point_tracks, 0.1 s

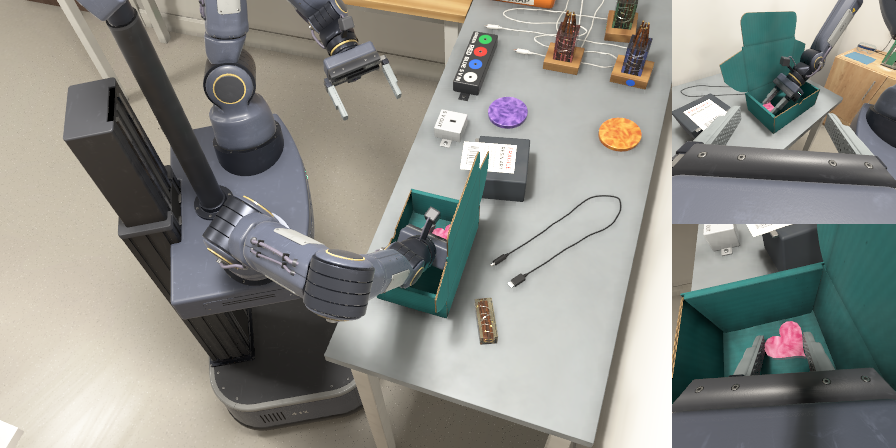R 229 23 1542, 48 -24 84, 85 38 -38, 49. L 71 -252 1500, 40 88 -24, -92 39 -10, 110. Base. Camera 2178, -14 -53 -83
0: (420.8, 248.9, 1.442)
1: (428.0, 227.5, 1.555)
2: (457.2, 239.9, 1.529)
10: (346.1, 53.8, 1.530)
11: (340.8, 113.3, 1.494)
12: (397.9, 90.0, 1.507)
base: (0.000, 0.000, 0.000)

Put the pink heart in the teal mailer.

0: (421.7, 249.7, 1.448)
1: (430.9, 229.3, 1.560)
2: (455.9, 239.9, 1.537)
10: (346.0, 53.8, 1.530)
11: (340.7, 113.4, 1.494)
12: (397.9, 90.1, 1.507)
